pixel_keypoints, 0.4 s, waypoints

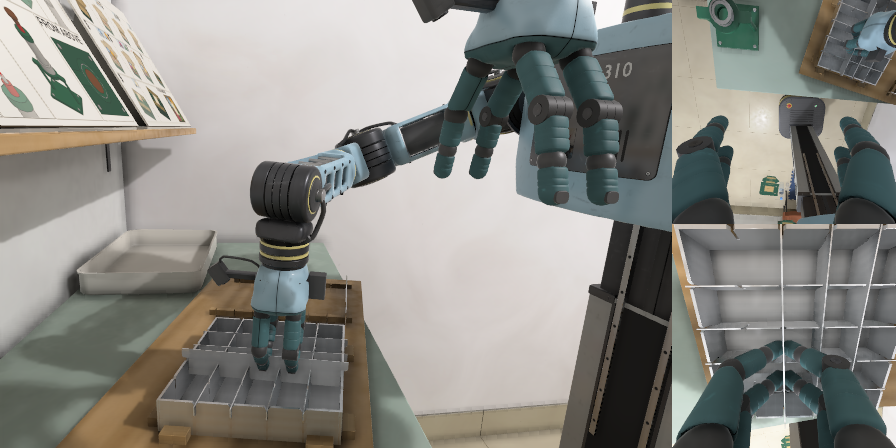R -74 175 527, -8 97 24, 4 -24 97, 0, tips 19 -6 130, 19 5 131, -19 5 130, -19 -6 130. L 132 -40 311, -5 97 22, -25 -23 94, 112, tips 19 66 131, 19 -66 131, -19 -66 131, -19 66 131. Base. Camera 354, 5 -97 -22

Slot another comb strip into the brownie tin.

R442583506439719505441705505t500519489i500467475m500471480r500529480 B500500500
